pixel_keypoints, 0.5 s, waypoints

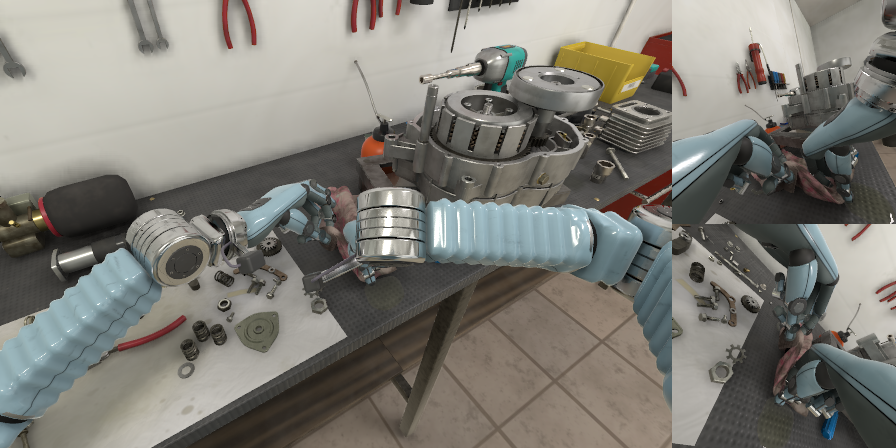R 55 84 568, 24 82 51, -17 -48 86, 0, tips 17 84 125, 18 95 128, 6 70 80, -10 65 58, -22 62 51. L -17 15 561, 52 62 58, -38 78 -50, 0, tips 17 -82 126, 17 -97 128, 5 -56 91, -6 -156 122, -21 -61 52. Head -19 41. Camera 1357, 0 -75 -66

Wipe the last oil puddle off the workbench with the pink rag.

R542477520557573518553563518t501518492i505476490m501499497r500500500l501500500 L464435509504517508509503508t502480491i505524491m501503493r499500499l500500500
